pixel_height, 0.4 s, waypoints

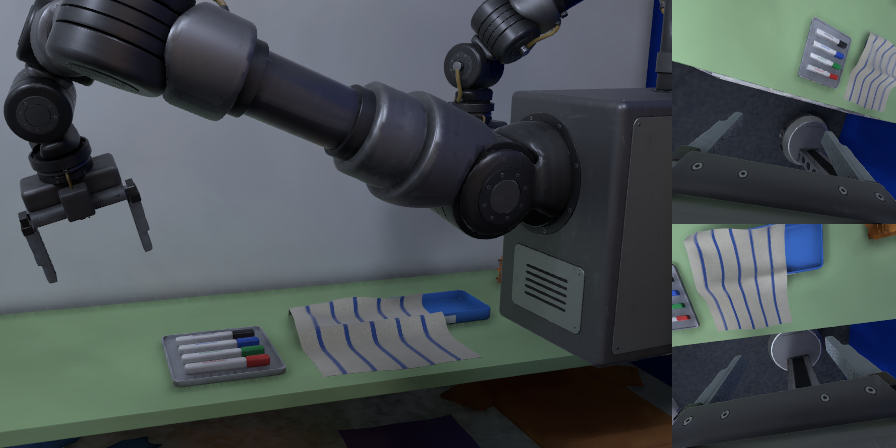R 218 247 1251, 0 100 0, 92 0 40, 110. L -297 267 944, 15 94 31, 91 -26 32, 110. Base. Camera 524, 0 23 97, 100 -1 0

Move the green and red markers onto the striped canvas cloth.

R467194277 L107319172518517489500 B500500500
